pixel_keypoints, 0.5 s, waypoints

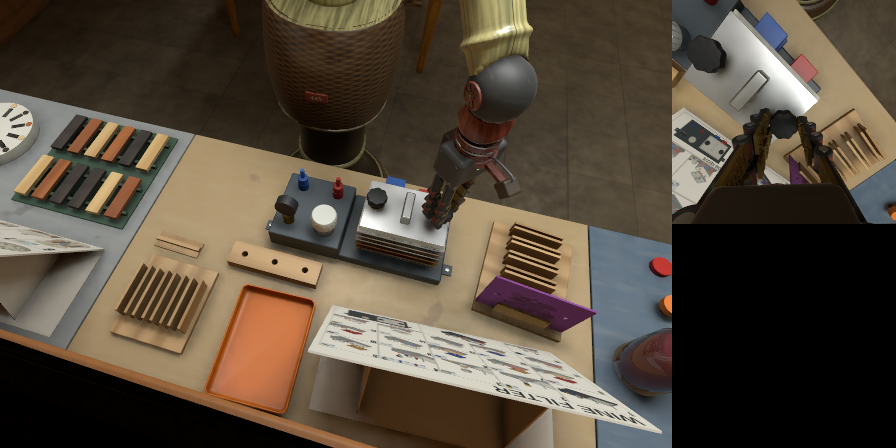R 198 -28 741, -2 50 87, 85 -45 27, 35. Base. Camera 785, 2 -50 -87

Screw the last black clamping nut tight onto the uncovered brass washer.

R625416500592488499620465502 B500500500
